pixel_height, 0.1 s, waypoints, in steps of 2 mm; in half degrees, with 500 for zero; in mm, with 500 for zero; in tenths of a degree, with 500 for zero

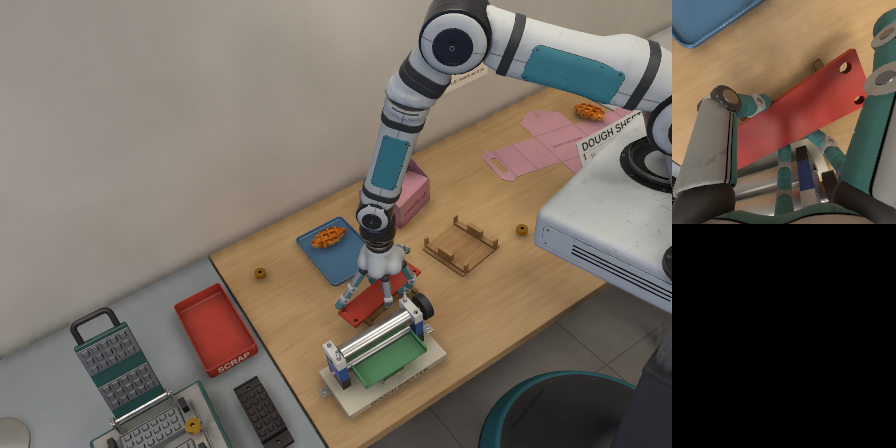R -22 1023 847, 0 100 0, 66 0 -75, 59, tips 0 -37 146, 112 -36 129, 22 31 146, -21 31 146, -109 -35 133. Base. Camera 1846, -9 69 72, 99 13 0

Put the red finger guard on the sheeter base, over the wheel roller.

R371285444499511500486t500517493i500500500m494488496r507486495l498499499 B500500500
